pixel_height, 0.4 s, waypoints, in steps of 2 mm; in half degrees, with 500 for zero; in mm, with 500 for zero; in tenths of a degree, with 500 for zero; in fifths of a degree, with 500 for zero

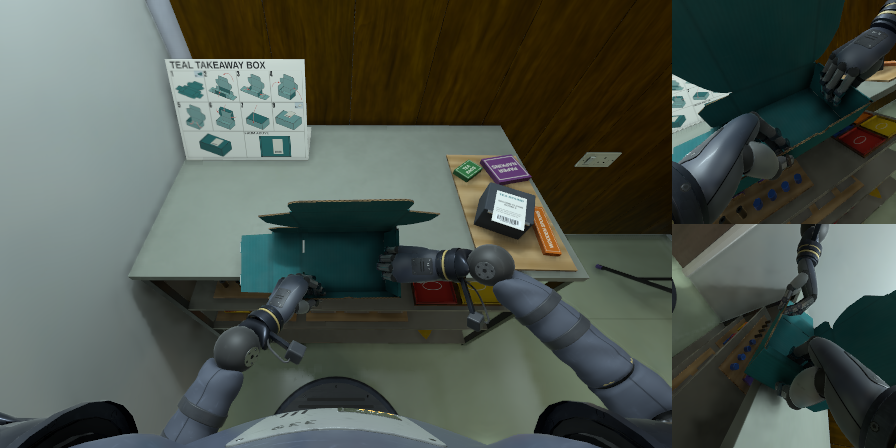R 140 596 294, -15 87 47, -99 -12 -9, 12, tips 13 37 123, 20 64 125, 4 64 125, -13 64 121, -27 64 109. L -40 613 239, 48 84 26, -18 38 -91, 0, tips 15 -40 124, 22 -52 125, 4 -52 125, -12 -49 121, -27 -49 109. Base. Head 0 54. Camera 1437, 0 81 59, 100 0 0

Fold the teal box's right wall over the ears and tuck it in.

R393267420472502503488t503530486i500482493m501489495r501493497l500498500 L318289418471502502500t502461477i497521489m500505498r501505497l500500500 B500500500
